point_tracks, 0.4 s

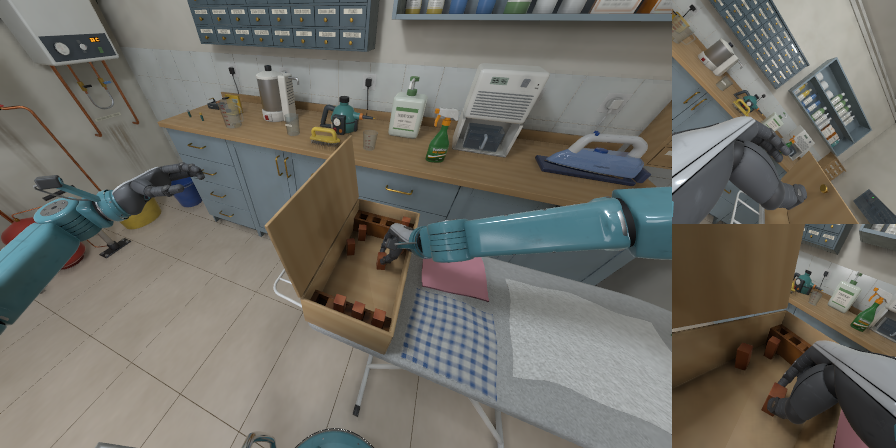R 125 82 587, -34 66 67, 9 -68 73, 8, tips 15 31 124, 15 63 125, 6 44 67. L -309 -91 465, 98 -1 -18, -13 68 -72, 47, tips 15 -16 124, 21 -78 126, 4 -78 125. Base. Head 6 43. Camera 1398, 0 -73 -68
0: (408.2, 224.1, 0.507)
1: (382.9, 258.5, 0.577)
2: (382.3, 250.3, 0.597)
3: (0.015, 0.031, 0.124)
4: (0.015, 0.063, 0.125)
5: (0.006, 0.044, 0.067)
10: (138.3, 181.4, 0.486)
11: (175.8, 188.1, 0.441)
12: (195.3, 170.8, 0.489)
13: (0.015, -0.016, 0.124)
14: (0.021, -0.078, 0.126)
15: (0.004, -0.078, 0.125)
base: (0.000, 0.000, 0.000)
head: (0.101, 0.752)

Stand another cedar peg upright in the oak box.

0: (410.0, 218.3, 0.495)
1: (383.9, 253.0, 0.568)
2: (383.4, 247.0, 0.582)
3: (0.015, 0.040, 0.122)
4: (0.016, 0.055, 0.122)
5: (0.006, 0.044, 0.064)
10: (138.2, 181.3, 0.486)
11: (175.7, 188.0, 0.440)
12: (195.2, 170.7, 0.489)
13: (0.016, -0.016, 0.124)
14: (0.021, -0.078, 0.125)
15: (0.004, -0.077, 0.125)
